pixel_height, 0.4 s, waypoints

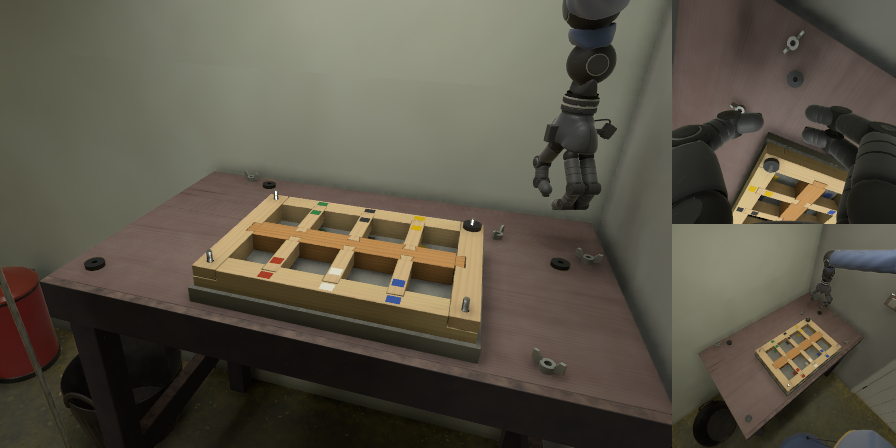R 444 361 845, -1 100 0, 10 0 -99, 47, tips 0 -36 158, 15 34 160, -15 34 160. Base. Camera 499, 1 45 89, 100 -3 0

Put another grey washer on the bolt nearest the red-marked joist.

R564238062500514499500t500500500i500500500m500500500 B500500500
